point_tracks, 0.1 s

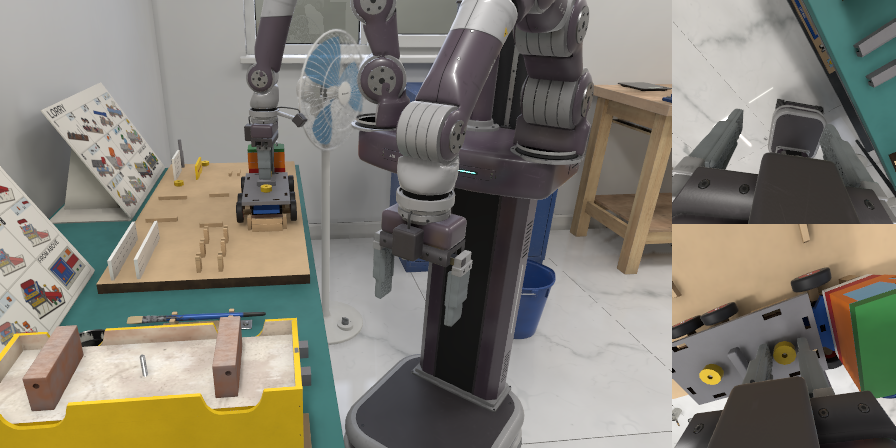R -168 -127 1246, -1 92 40, 5 -39 92, 33. L 107 99 677, -1 92 40, -79 -25 57, 94. Base. Camera 483, 1 -92 -40
0: (263.6, 121.5, 1.198)
1: (263.8, 174.1, 1.222)
2: (267.5, 167.5, 1.270)
10: (422.7, 214.3, 0.629)
11: (379.8, 284.5, 0.709)
12: (455.5, 313.5, 0.645)
base: (0.000, 0.000, 0.000)

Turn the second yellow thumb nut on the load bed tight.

0: (263.4, 121.4, 1.199)
1: (268.9, 173.8, 1.224)
2: (262.4, 167.7, 1.268)
10: (422.9, 214.2, 0.630)
11: (379.9, 284.5, 0.709)
12: (455.5, 313.5, 0.645)
base: (0.000, 0.000, 0.001)
